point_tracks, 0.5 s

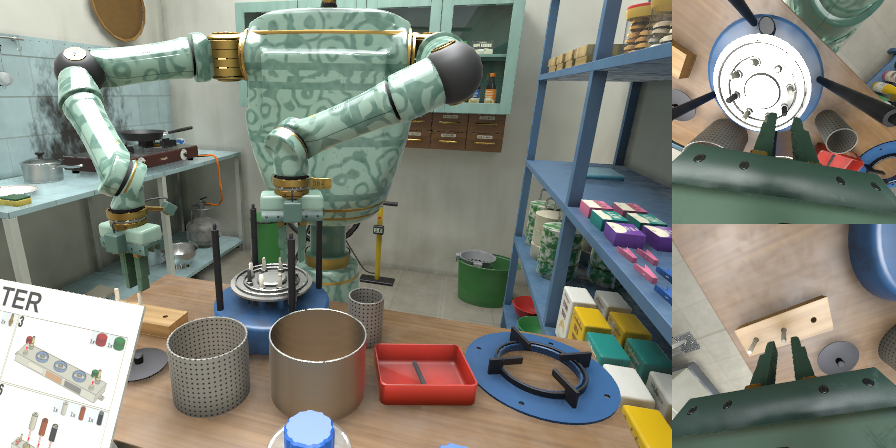R -389 115 825, -2 95 31, 92 14 -36, 21. L -83 58 803, -2 95 30, 99 -2 13, 21. Base. Camera 463, 2 -95 -30
0: (128.3, 223.4, 0.788)
1: (128.9, 279.6, 0.832)
2: (144.3, 283.4, 0.817)
10: (290.8, 192.3, 0.767)
11: (302.3, 253.3, 0.805)
12: (280.5, 253.9, 0.800)
base: (0.000, 0.000, 0.000)

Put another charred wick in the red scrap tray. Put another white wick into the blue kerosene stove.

0: (129.8, 237.7, 0.796)
1: (130.3, 292.6, 0.840)
2: (145.7, 296.6, 0.826)
10: (290.9, 211.0, 0.777)
11: (302.2, 270.3, 0.816)
12: (280.7, 271.0, 0.810)
